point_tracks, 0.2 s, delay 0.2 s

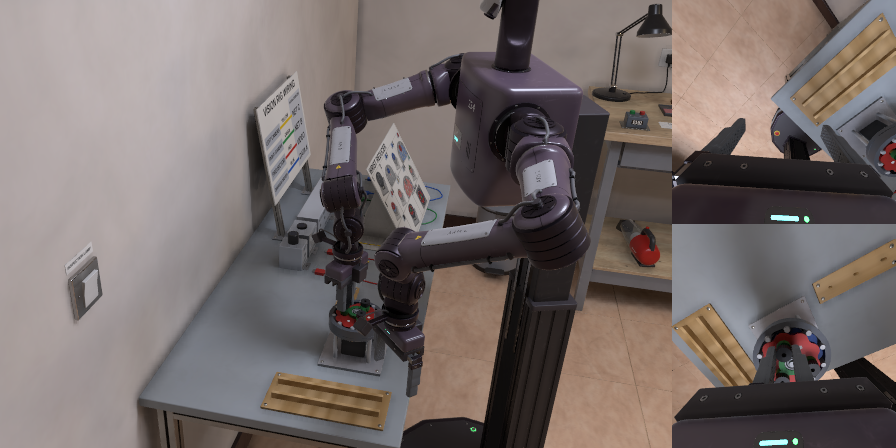R 22 184 1634, -3 88 47, 58 -37 73, 22. L 116 291 1373, -3 88 48, -47 -43 77, 109. Base. Camera 1069, 3 -88 -47
0: (346.3, 257.7, 1.577)
1: (339.3, 305.7, 1.618)
2: (349.4, 297.6, 1.649)
10: (398.2, 321.3, 1.316)
11: (377.1, 352.0, 1.423)
12: (412.2, 390.8, 1.324)
base: (0.000, 0.000, 0.000)

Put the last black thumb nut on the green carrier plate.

0: (346.5, 258.0, 1.577)
1: (336.9, 302.0, 1.632)
2: (352.1, 301.8, 1.635)
10: (398.1, 321.2, 1.316)
11: (377.0, 351.9, 1.423)
12: (412.1, 390.6, 1.324)
